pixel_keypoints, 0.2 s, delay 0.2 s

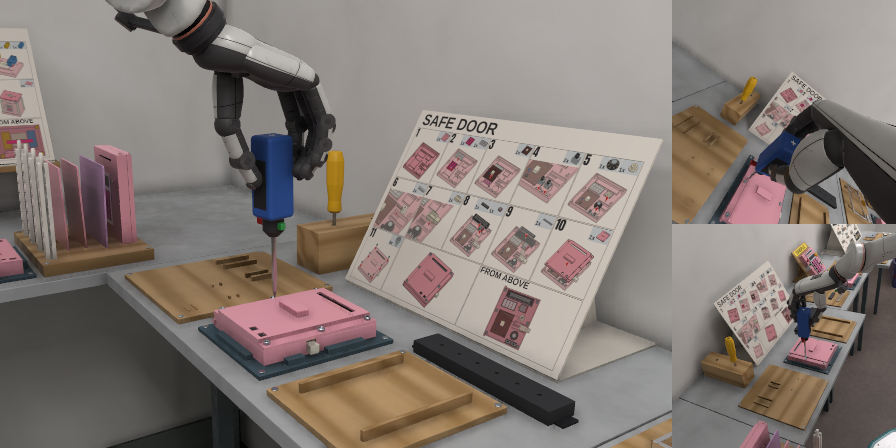R -80 -72 917, 11 93 34, 80 -29 53, 36, tips 25 38 176, 30 95 178, 5 94 177, -18 91 173, -39 94 155. Base. Camera 362, 1 -97 -25

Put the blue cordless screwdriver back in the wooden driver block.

R424270498423416503450404495t499529491i499484496m502489496l500500500 B500500500
